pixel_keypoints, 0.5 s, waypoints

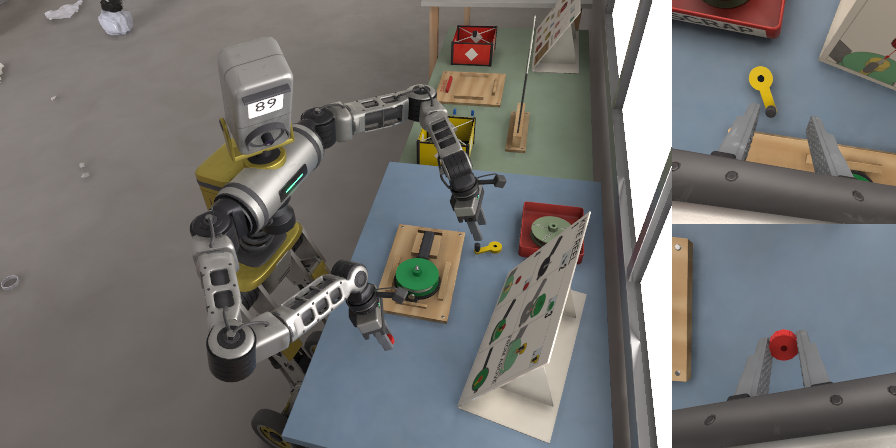R 114 260 1244, 42 73 54, -1 59 -80, 26. L 374 11 1433, 41 73 55, -34 68 -65, 50. Base. Camera 1118, -11 -73 -67

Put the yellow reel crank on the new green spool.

R529618499550664491550674508 L645459530655523529659496528 B500500500
